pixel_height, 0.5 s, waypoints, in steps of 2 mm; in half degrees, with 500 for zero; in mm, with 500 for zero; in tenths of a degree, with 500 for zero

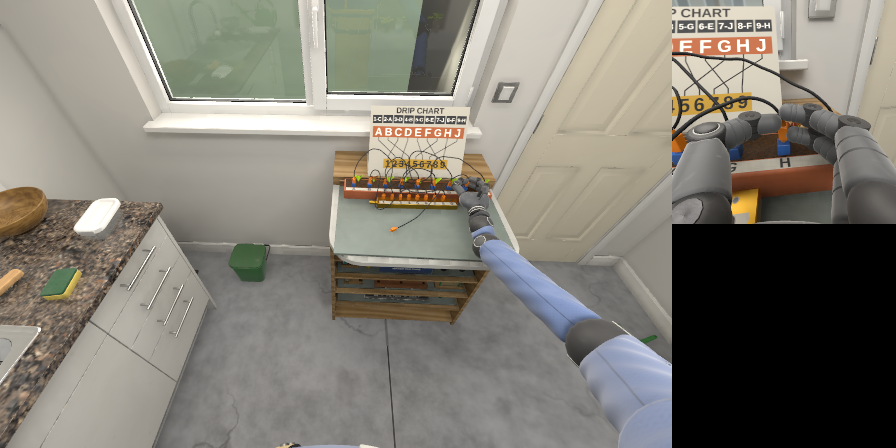R 552 758 959, 14 0 99, 98 10 -14, 0, tips 0 -14 159, 15 3 159, -15 14 161. Base. Camera 1711, 0 73 68, 100 0 0

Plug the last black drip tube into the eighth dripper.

R467179476500500500517t500494499i500517501m500505500 B500500500
